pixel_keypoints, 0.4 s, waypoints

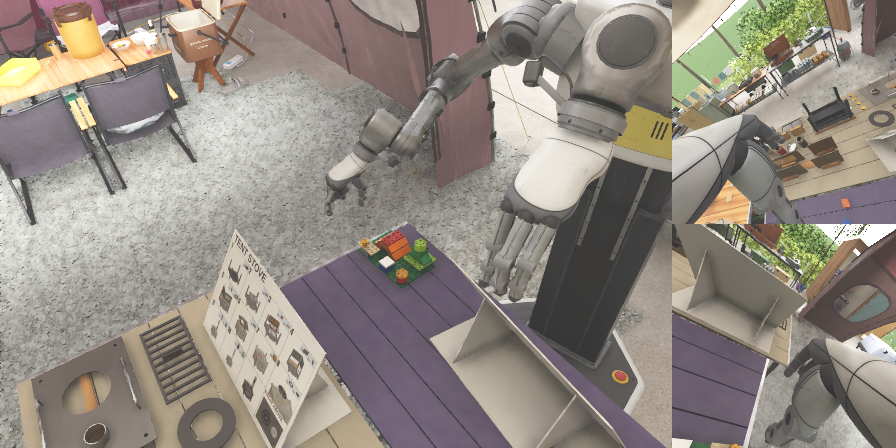R 26 -45 1322, 5 75 66, -94 25 -21, 50, tips 11 6 134, 16 96 135, 7 47 80, -11 44 71. L 217 30 589, 8 74 67, 68 -53 51, 104, tips 9 10 133, 25 -112 135, 7 -113 135, -11 -113 131. Base. Camera 1057, -7 -74 -67

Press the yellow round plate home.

R507417500519468500497477501t501500500i500499500m500500500r500500500 L702414499706496499655583500 B500500500
